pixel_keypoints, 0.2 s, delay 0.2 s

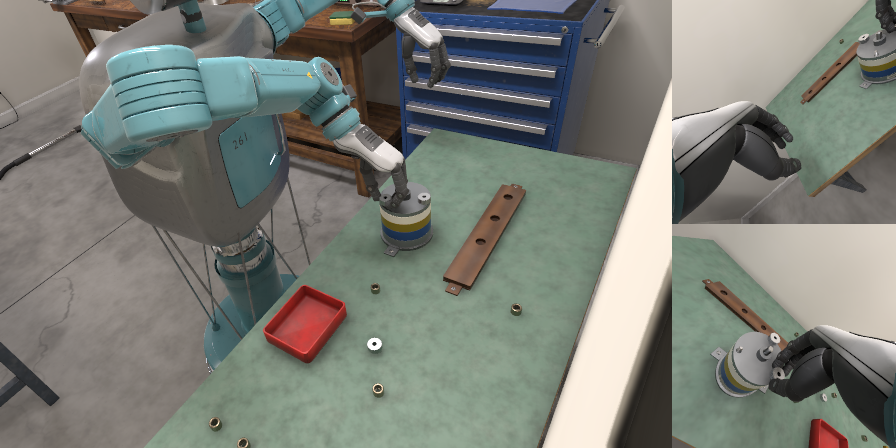R 85 -47 803, 14 75 65, 80 30 -52, 14, tips 15 31 124, 25 60 126, 7 60 125. L 188 -314 989, 14 75 65, -79 -31 53, 27, tips 15 -26 125, 23 -68 126, 6 -68 126. Base. Camera 606, -14 -75 -65

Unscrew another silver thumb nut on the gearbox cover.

R542368497538451501556463495t500497500i499502500m500501500 L585196500575279502597284498t500500500i500500500m500500500 B500500500
